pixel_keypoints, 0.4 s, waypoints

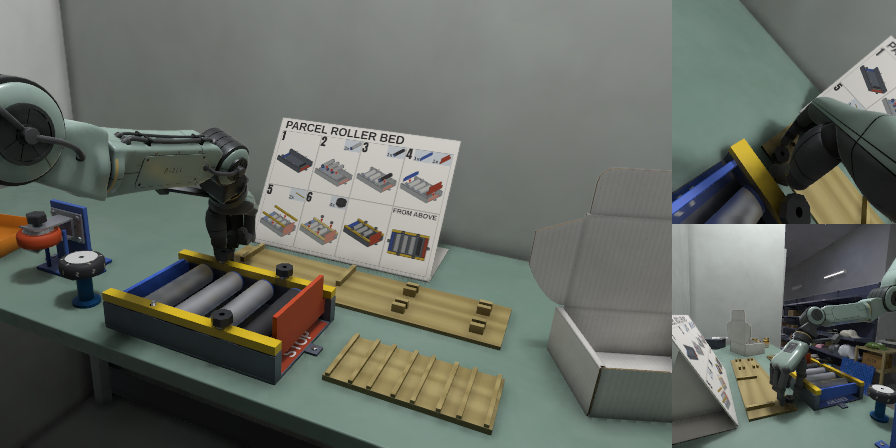R -207 67 1017, -6 93 35, 2 -35 94, 23, tips 19 27 149, 20 85 150, 8 52 89, -13 48 79. Camera 1283, 6 -93 -35

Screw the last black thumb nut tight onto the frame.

R389462500389556504392545496t500505500i501494500m500500500r500500499
